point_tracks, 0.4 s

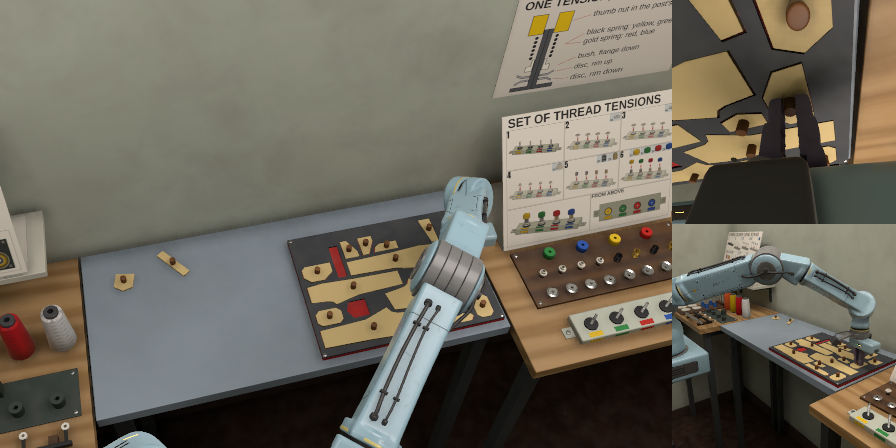R 247 72 1650, -5 62 78, 98 -11 14, 10. Base. Camera 1343, 5 -63 -78
0: (461.0, 221.6, 1.557)
1: (444.4, 257.7, 1.648)
2: (458.1, 256.1, 1.652)
base: (0.000, 0.000, 0.000)

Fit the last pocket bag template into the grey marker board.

0: (460.9, 222.0, 1.557)
1: (440.9, 258.4, 1.648)
2: (461.4, 256.0, 1.654)
